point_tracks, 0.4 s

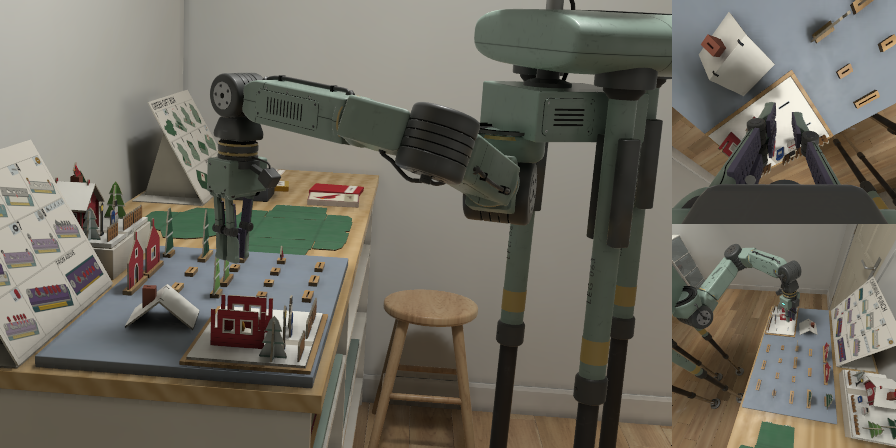R -162 39 1508, -5 97 22, 65 -14 75, 20. Base. Camera 516, 5 -97 -22
0: (236.3, 173.7, 1.481)
1: (225.1, 249.3, 1.493)
2: (243.3, 245.4, 1.523)
base: (0.000, 0.000, 0.000)

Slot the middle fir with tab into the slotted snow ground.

0: (230.2, 166.4, 1.518)
1: (217.4, 239.4, 1.535)
2: (239.5, 237.3, 1.556)
